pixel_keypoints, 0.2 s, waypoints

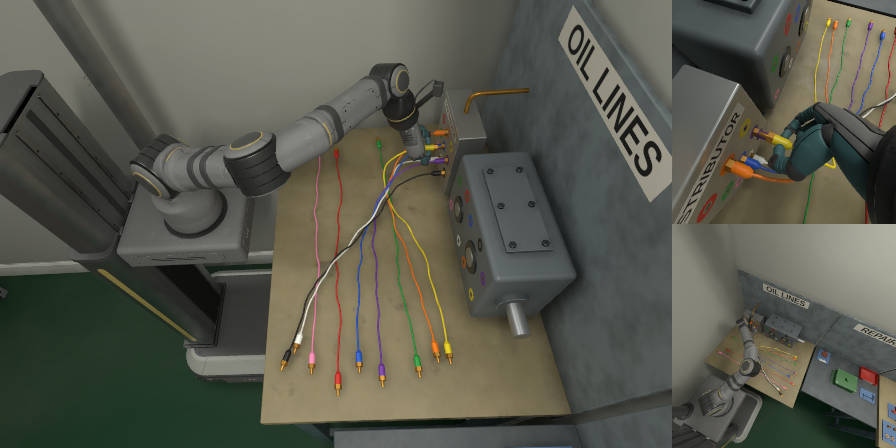R 215 -175 896, 56 -3 83, -1 100 5, 3, tips 15 28 90, 16 48 92, 6 38 53. Base. Camera 810, -7 -54 -84

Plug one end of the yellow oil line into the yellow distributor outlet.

R579375497598381499598391499t501505498i501495498m500500500 B500500500
